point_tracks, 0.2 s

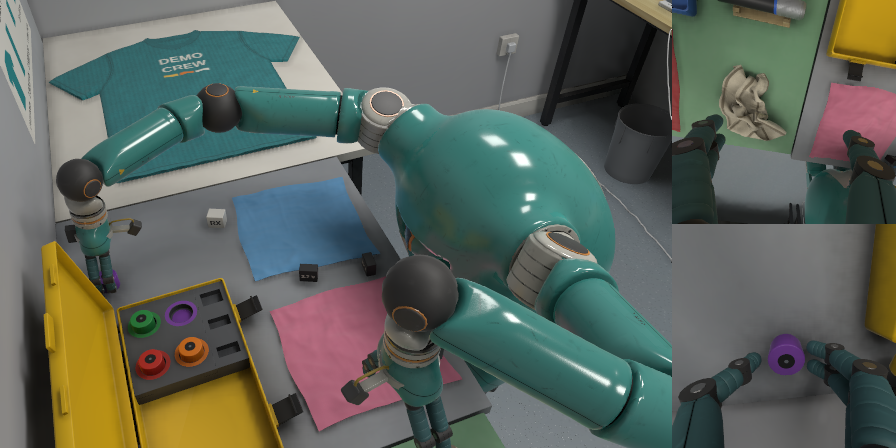R -446 98 1159, -7 73 68, 27 67 -69, 50, tips 0 -34 146, 12 33 146, -12 33 146. L 80 233 731, 0 72 70, -48 -61 63, 126, tips 0 75 145, 12 -74 147, -12 -74 147. Base. Camera 1689, 0 -72 -70
0: (92.5, 228.8, 1.078)
1: (104.8, 260.9, 1.183)
2: (105.0, 287.0, 1.135)
3: (0.000, -0.034, 0.146)
4: (0.012, 0.033, 0.146)
5: (-0.012, 0.033, 0.146)
10: (408.5, 359.0, 0.647)
11: (369.4, 368.1, 0.777)
12: (435.1, 465.5, 0.685)
13: (0.000, 0.075, 0.145)
14: (0.012, -0.074, 0.147)
15: (-0.012, -0.074, 0.147)
base: (0.000, 0.000, 0.000)

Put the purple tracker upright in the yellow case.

0: (92.5, 228.7, 1.078)
1: (104.9, 262.3, 1.180)
2: (105.0, 285.4, 1.138)
3: (0.000, -0.029, 0.146)
4: (0.012, 0.028, 0.146)
5: (-0.012, 0.029, 0.146)
